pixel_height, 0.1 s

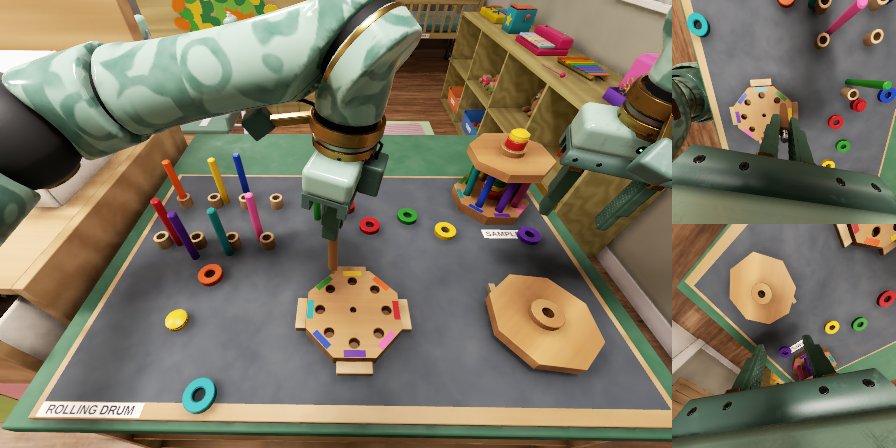R 295 250 259, 3 100 9, -91 0 41, 51. L -4 275 260, -10 99 3, 30 0 95, 13. Base. Head 0 46. Camera 440, 0 73 69, 100 0 0

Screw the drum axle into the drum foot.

R575210191500500500500 L350247161500486499487 B500500500
